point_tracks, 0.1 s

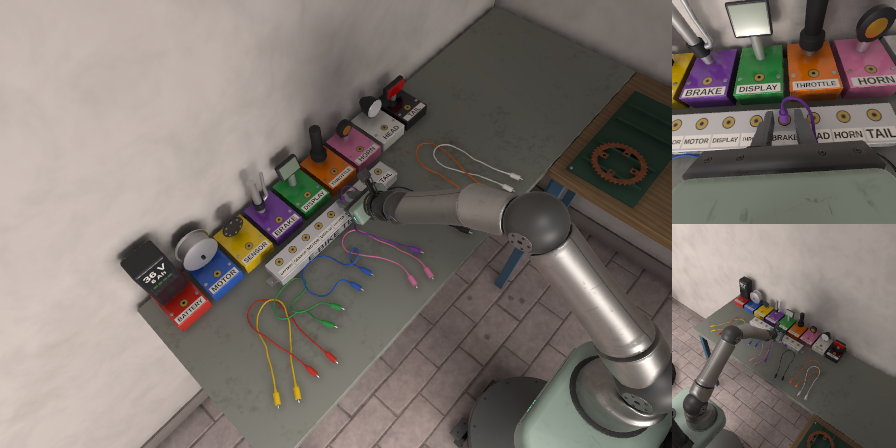R 28 -65 1254, -53 -13 84, 68 -66 33, 28. Camera 1117, -7 -50 -86
0: (372.1, 202.9, 1.154)
1: (339.2, 204.5, 1.246)
2: (351.3, 192.9, 1.262)

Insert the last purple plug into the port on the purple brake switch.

0: (380.2, 198.3, 1.108)
1: (345.4, 200.3, 1.201)
2: (357.8, 188.4, 1.217)
